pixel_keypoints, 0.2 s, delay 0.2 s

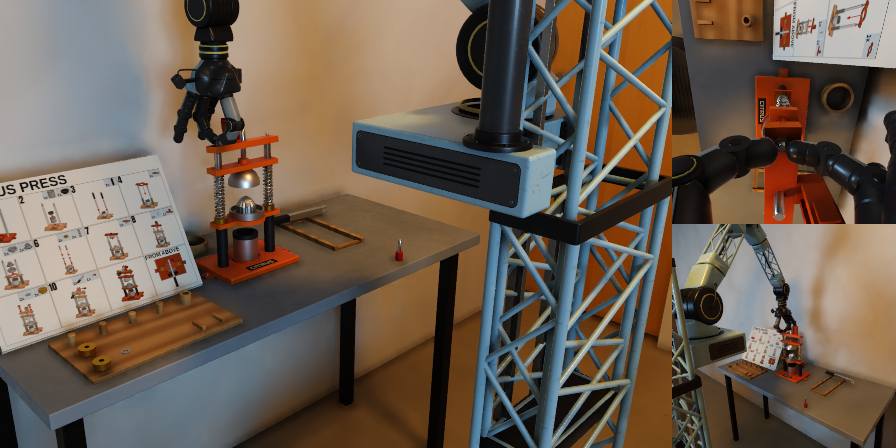R -253 -174 1444, -2 94 34, -70 -26 66, 7, tips 0 -18 158, 30 104 172, 0 12 160, -30 100 173. Base. Camera 629, 1 -94 -34

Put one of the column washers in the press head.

R379293500384379502379377499t500500500i500500500m500499500r500500500
